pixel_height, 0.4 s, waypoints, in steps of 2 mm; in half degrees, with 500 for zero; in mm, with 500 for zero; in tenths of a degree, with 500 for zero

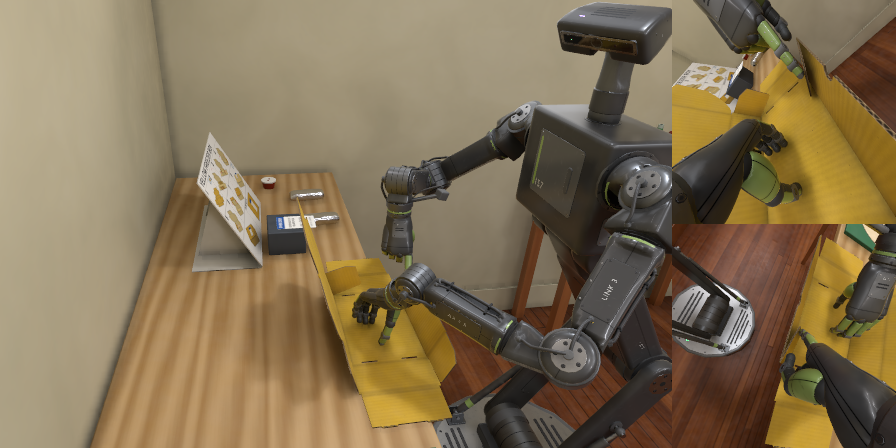R 191 682 1111, 10 85 52, -7 52 -85, 0, tips 31 81 90, 26 151 87, 5 40 64, -10 37 59, -21 38 54. L 110 747 899, -21 98 -6, 32 1 -95, 56, tips 15 -11 125, 21 -83 125, 4 -83 125, -12 -84 122, -28 -86 109. Base. Camera 1565, 1 47 88, 100 -2 0

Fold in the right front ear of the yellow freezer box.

R400256442500500500500t500500500i501487516m500500500r500500500l500500500 L376332404500500499503t500501501i502495501m500499500r500500500l500501499 B500500500
